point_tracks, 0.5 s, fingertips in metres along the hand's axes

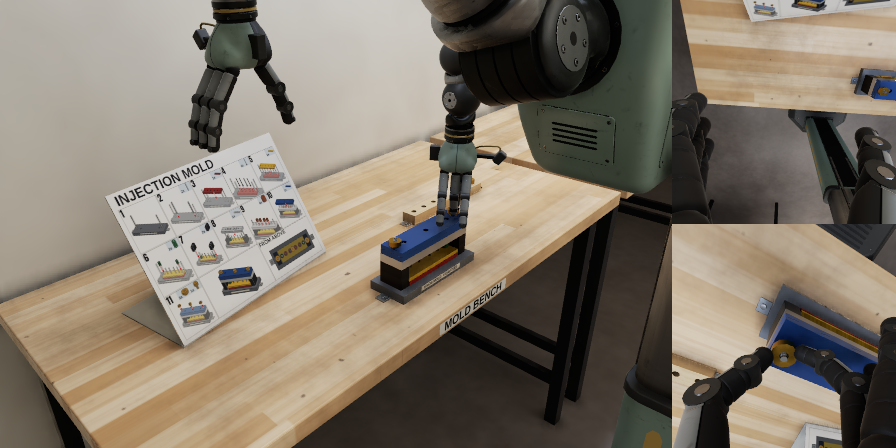R 256 -41 1234, 3 89 45, -26 44 -86, 18, tips 0 -19 144, 23 87 141, 0 17 147, -23 82 144. L -129 -144 838, 4 89 45, 72 -33 60, 126, tips 0 76 145, 23 -74 147, 0 -74 147, -23 -74 147. Base. Camera 655, -4 -89 -45
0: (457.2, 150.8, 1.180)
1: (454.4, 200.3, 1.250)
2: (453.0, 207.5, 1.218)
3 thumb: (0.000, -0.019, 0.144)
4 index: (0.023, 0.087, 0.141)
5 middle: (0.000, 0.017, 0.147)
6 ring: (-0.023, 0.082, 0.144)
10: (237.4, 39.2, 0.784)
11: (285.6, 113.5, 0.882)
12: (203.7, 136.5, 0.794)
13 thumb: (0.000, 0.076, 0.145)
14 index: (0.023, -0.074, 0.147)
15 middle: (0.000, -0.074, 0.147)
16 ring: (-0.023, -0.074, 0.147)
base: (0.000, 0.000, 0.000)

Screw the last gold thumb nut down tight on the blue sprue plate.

0: (456.7, 151.3, 1.179)
1: (458.4, 203.6, 1.235)
2: (448.3, 204.8, 1.231)
3 thumb: (0.000, -0.004, 0.138)
5 middle: (0.000, -0.008, 0.136)
6 ring: (-0.023, 0.083, 0.143)
10: (237.8, 40.1, 0.785)
11: (285.9, 114.2, 0.882)
12: (204.1, 137.3, 0.794)
